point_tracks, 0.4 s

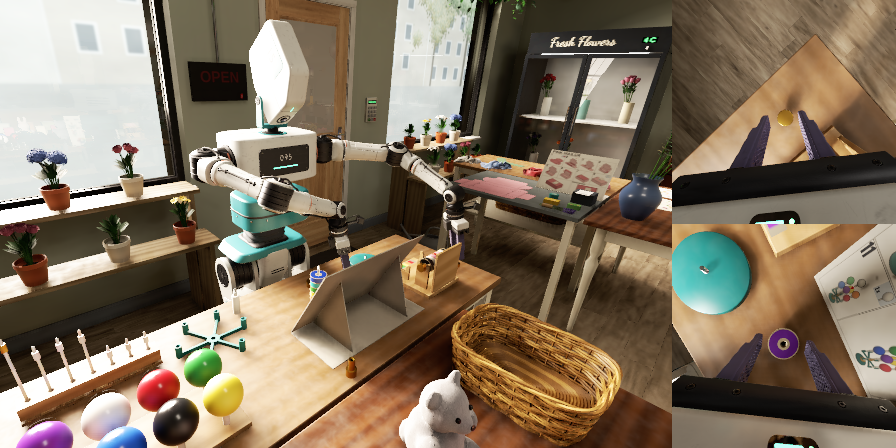R 44 182 1367, 18 89 41, 14 39 -91, 72. L 497 120 1482, 19 89 41, 14 38 -91, 48. Base. Camera 733, 3 -92 -38
0: (341.0, 243.7, 1.319)
1: (344.6, 265.4, 1.409)
2: (348.6, 277.9, 1.326)
10: (455.2, 226.2, 1.433)
11: (460.5, 256.3, 1.451)
12: (453.1, 248.7, 1.513)
base: (0.000, 0.000, 0.000)

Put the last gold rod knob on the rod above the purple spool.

0: (340.6, 249.9, 1.329)
1: (344.8, 272.8, 1.408)
2: (347.8, 281.9, 1.347)
10: (455.1, 226.2, 1.433)
11: (460.5, 256.3, 1.451)
12: (453.1, 248.7, 1.513)
